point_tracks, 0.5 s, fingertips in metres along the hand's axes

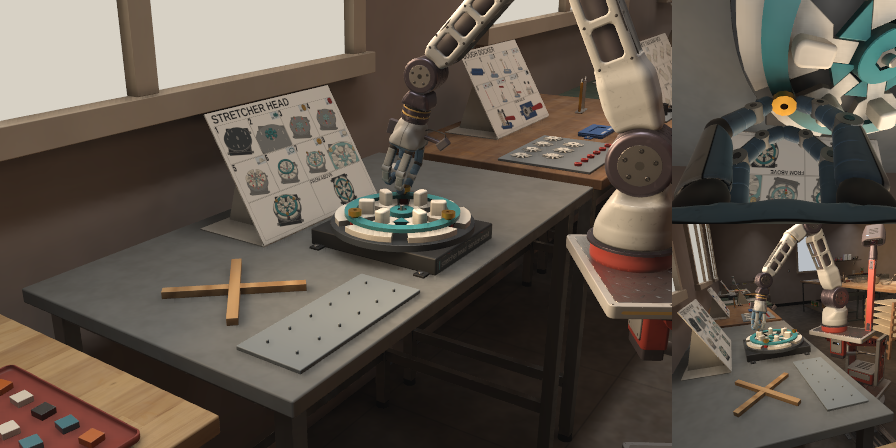R 136 -91 1688, -20 88 44, -48 30 -82, 20, tips 18 -18 146, 18 19 146, -18 5 141, -18 -5 141. Base. Camera 584, -2 -94 -34
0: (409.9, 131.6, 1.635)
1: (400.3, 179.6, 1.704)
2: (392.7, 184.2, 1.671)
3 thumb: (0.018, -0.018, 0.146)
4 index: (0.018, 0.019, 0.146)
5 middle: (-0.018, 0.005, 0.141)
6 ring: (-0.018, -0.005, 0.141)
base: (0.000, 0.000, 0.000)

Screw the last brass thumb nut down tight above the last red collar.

0: (405.6, 132.4, 1.628)
1: (406.1, 180.6, 1.696)
2: (395.1, 181.6, 1.691)
3 thumb: (0.019, 0.010, 0.132)
4 index: (0.018, -0.018, 0.126)
5 middle: (-0.018, -0.017, 0.128)
6 ring: (-0.018, 0.016, 0.128)
